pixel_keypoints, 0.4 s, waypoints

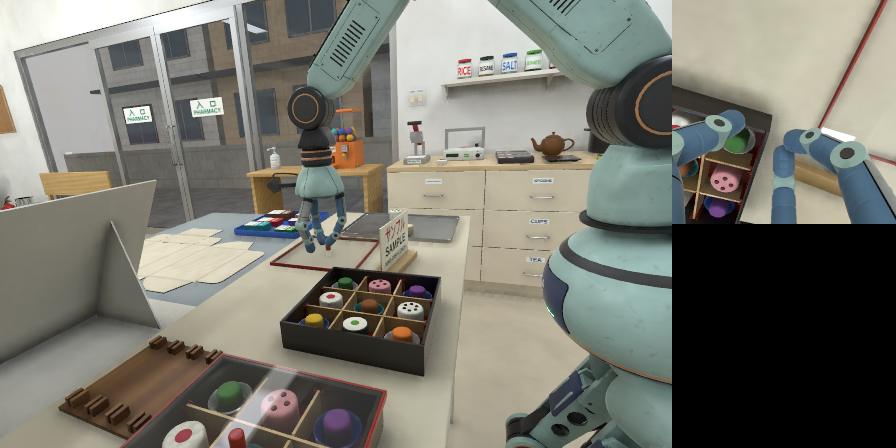R -25 31 699, 8 96 27, 55 -26 79, 24, tips 0 -43 146, 7 4 147, -8 4 147. Base. Camera 320, -7 -96 -27

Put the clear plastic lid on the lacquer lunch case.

R484418711487494706490488698t500500500i500500500m501500499 B500500500
